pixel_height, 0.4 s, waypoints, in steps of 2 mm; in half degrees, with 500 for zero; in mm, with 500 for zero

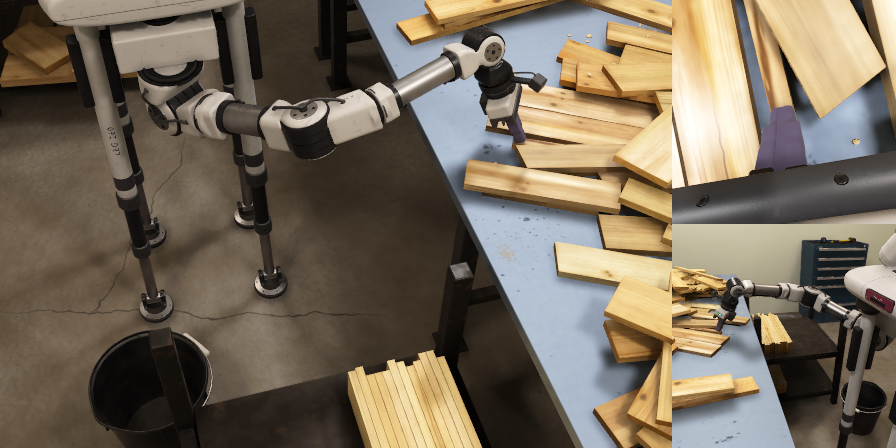R 367 1162 1261, 43 89 -12, -27 0 -96, 0. Camera 1973, 0 75 66, 100 1 0

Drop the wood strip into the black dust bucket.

R503123417500491500528
